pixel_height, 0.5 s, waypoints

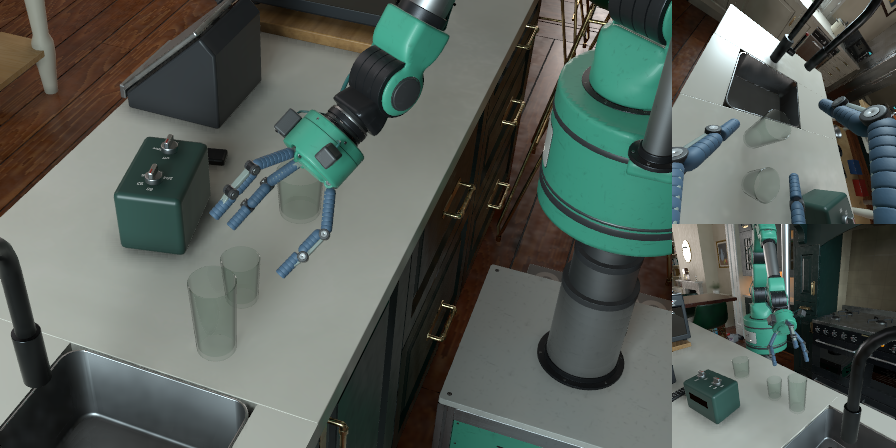R -106 843 988, -66 56 -50, -45 -83 -34, 128. Camera 1024, 2 63 77, 100 -3 0

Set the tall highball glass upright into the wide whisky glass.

R222261156500500500501
